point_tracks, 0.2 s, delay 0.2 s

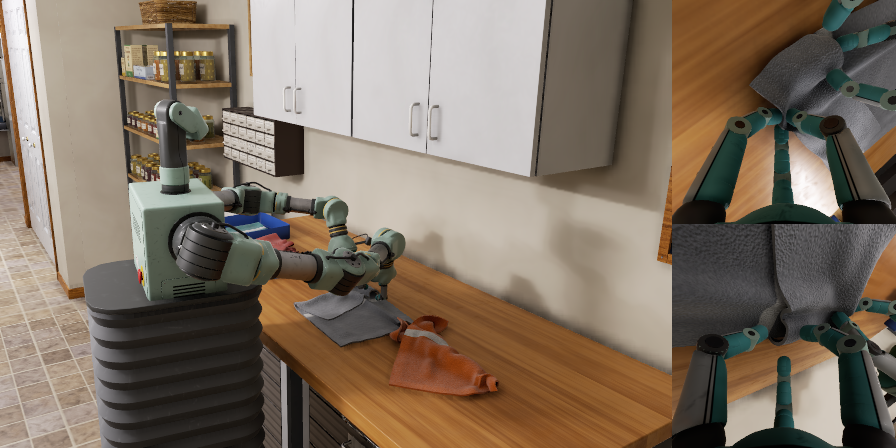R 121 197 1940, -10 60 79, -29 -78 56, 42, tips 0 -29 147, 25 15 147, -25 15 147. L 42 184 2005, 21 97 -8, 48 -18 -86, 6, tips 0 10 146, 8 -5 146, -10 -9 146. Base. Camera 765, 1 -96 -28
0: (380.6, 265.8, 1.845)
1: (377.6, 295.9, 1.923)
2: (371.0, 278.9, 1.957)
3: (0.000, -0.029, 0.147)
4: (0.025, 0.015, 0.147)
5: (-0.025, 0.015, 0.147)
10: (340.3, 244.2, 2.015)
11: (350.2, 280.7, 1.993)
12: (346.1, 281.5, 2.016)
13: (0.000, 0.010, 0.146)
14: (0.008, -0.005, 0.146)
15: (-0.010, -0.009, 0.146)
base: (0.000, 0.000, 0.000)

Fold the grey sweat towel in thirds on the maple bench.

0: (376.8, 264.8, 1.865)
1: (373.2, 292.4, 1.947)
2: (368.4, 280.0, 1.973)
3: (0.000, -0.020, 0.147)
4: (0.018, 0.010, 0.147)
5: (-0.017, 0.010, 0.147)
10: (340.2, 244.1, 2.015)
11: (351.1, 280.5, 1.989)
12: (345.2, 281.7, 2.021)
13: (0.000, -0.012, 0.133)
14: (-0.018, 0.010, 0.126)
15: (0.015, 0.009, 0.126)
